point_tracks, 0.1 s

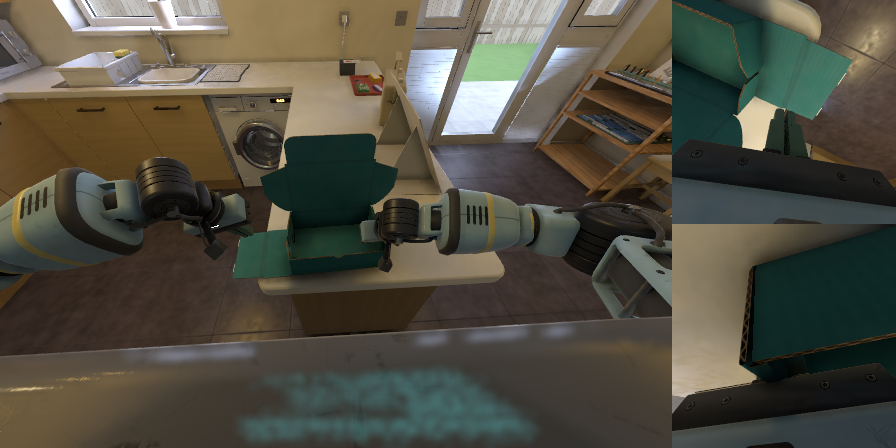R 108 38 638, -8 22 97, -99 7 -10, 9. L -211 17 525, 18 33 93, -96 28 9, 3. Base. Head -3 49. Camera 524, 0 -66 -75
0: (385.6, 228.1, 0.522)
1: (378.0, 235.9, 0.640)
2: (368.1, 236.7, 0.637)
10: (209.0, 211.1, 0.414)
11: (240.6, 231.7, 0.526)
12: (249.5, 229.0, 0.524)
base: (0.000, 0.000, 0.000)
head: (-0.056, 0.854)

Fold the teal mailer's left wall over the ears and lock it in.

0: (385.9, 231.4, 0.529)
1: (375.7, 237.6, 0.647)
2: (369.0, 238.0, 0.645)
10: (185.3, 207.9, 0.432)
11: (224.2, 233.1, 0.538)
12: (231.5, 229.9, 0.536)
